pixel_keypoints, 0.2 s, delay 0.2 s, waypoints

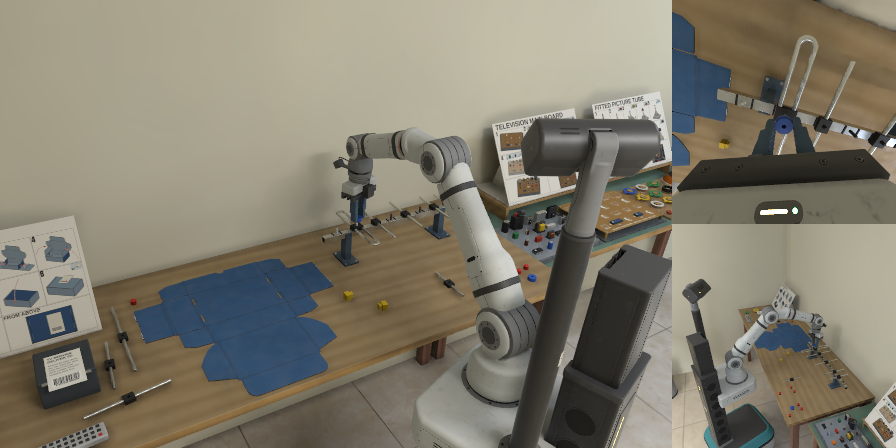R 66 -25 1776, -3 87 49, 64 -36 68, 25. Base. Camera 1003, 2 -87 -49

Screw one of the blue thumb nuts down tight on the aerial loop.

R522435504517491506524484501 B500500500
